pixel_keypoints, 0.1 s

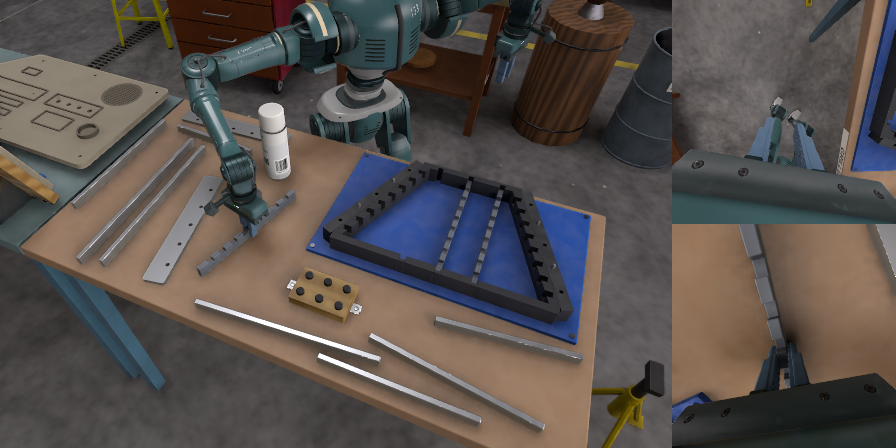R -220 14 1207, 0 66 75, -78 -47 41, 12. L 474 -421 1330, 0 65 76, -64 58 -50, 28. Base. Camera 936, 0 -66 -75

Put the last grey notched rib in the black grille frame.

R406453492416505494411499491 B500500500
